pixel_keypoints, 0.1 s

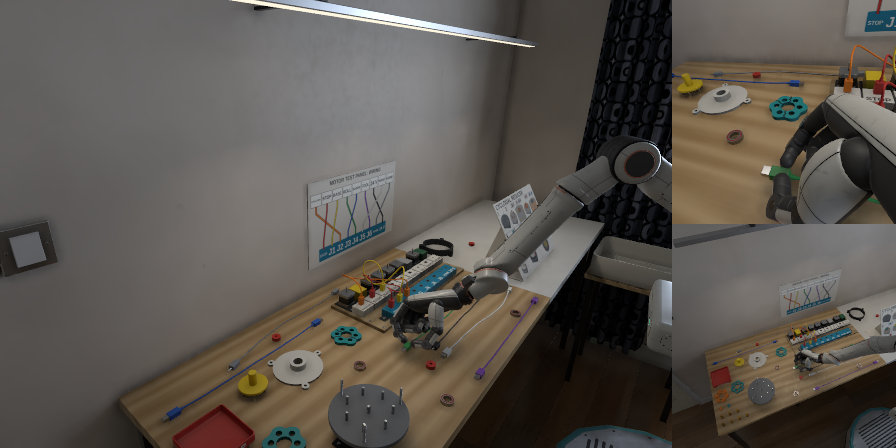R 192 328 1092, -41 89 -19, -77 -23 60, 0, tips 25 50 155, 26 81 156, 10 62 93, -14 58 83, -30 58 75. Base. Camera 717, 1 -94 -35

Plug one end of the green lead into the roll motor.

R586619500572682502568679498t501505498i501494497m500501496r499501496l500501498 B500500500
